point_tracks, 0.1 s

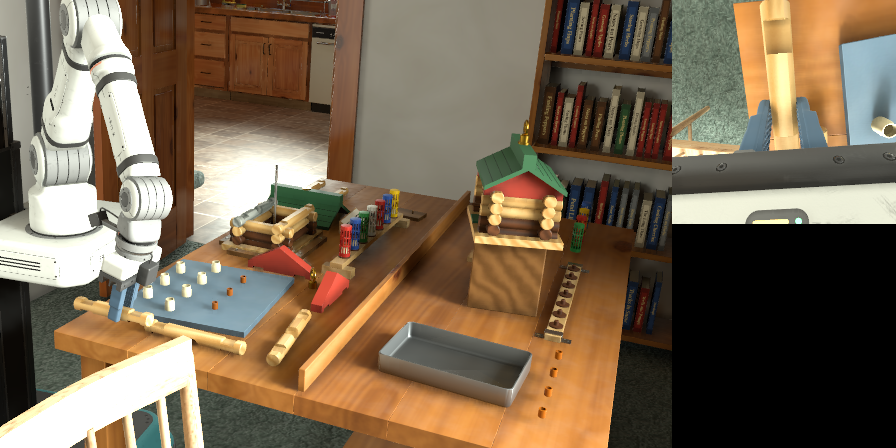R -380 152 1391, -30 87 40, 36 -28 89, 24. Base. Camera 654, 6 -95 -32
0: (132.9, 251.1, 1.344)
1: (112.0, 314.0, 1.372)
2: (127.0, 304.6, 1.411)
base: (0.000, 0.000, 0.000)

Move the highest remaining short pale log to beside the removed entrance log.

0: (129.3, 264.5, 1.341)
1: (112.5, 324.7, 1.379)
2: (119.4, 320.3, 1.396)
